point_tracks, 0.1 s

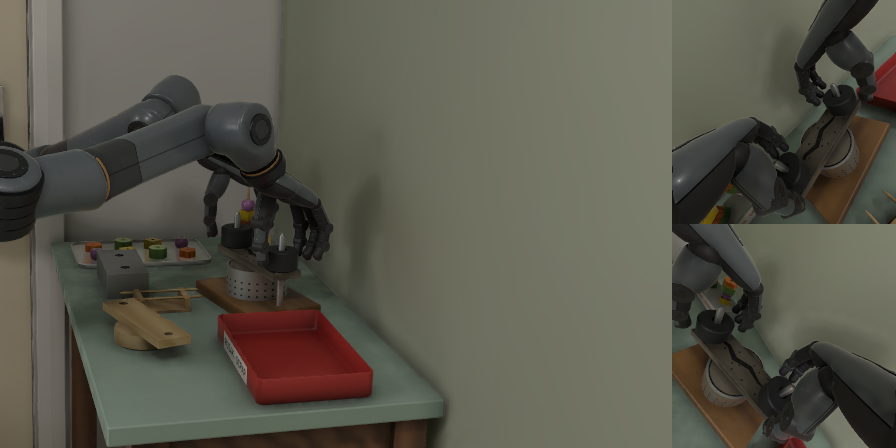R -78 41 1655, -6 97 24, 71 -13 70, 61, tips 17 8 124, 27 86 125, 6 86 125, -16 86 121. L -156 6 1776, -5 97 24, -98 0 -18, 62, tips 17 -8 124, 27 -86 125, 6 -86 125, -16 -86 121. Camera 1344, 5 -97 -24
0: (286.1, 171.0, 1.626)
1: (261.7, 254.8, 1.626)
2: (302.4, 246.6, 1.683)
3: (0.017, 0.008, 0.124)
4: (0.027, 0.086, 0.125)
5: (0.006, 0.086, 0.125)
6: (-0.016, 0.086, 0.121)
10: (238.5, 152.2, 1.747)
11: (210.7, 226.7, 1.768)
12: (262.2, 226.8, 1.783)
13: (0.017, -0.008, 0.124)
14: (0.027, -0.086, 0.125)
15: (0.006, -0.086, 0.125)
16: (-0.016, -0.086, 0.121)

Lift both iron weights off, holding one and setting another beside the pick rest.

0: (285.7, 170.7, 1.626)
1: (261.4, 254.6, 1.627)
2: (302.1, 246.3, 1.683)
10: (238.6, 152.3, 1.747)
11: (210.7, 226.8, 1.768)
12: (262.4, 226.9, 1.783)
13: (0.017, -0.007, 0.124)
